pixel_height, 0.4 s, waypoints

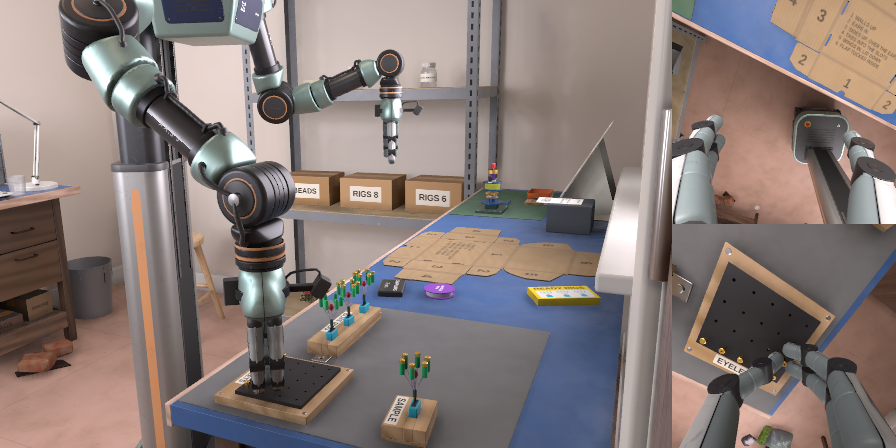R -96 352 697, 0 100 1, 15 1 -99, 0, tips 0 -9 145, 12 7 146, -12 9 146. L 142 180 1607, 0 100 0, -6 0 -100, 126, tips 0 75 145, 12 -74 147, -12 -74 147. Base. Camera 389, -1 22 98, 100 3 0

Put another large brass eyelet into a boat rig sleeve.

R266365051500500500501t500502499i500500500m500498499 L390154209500500500500 B500500500
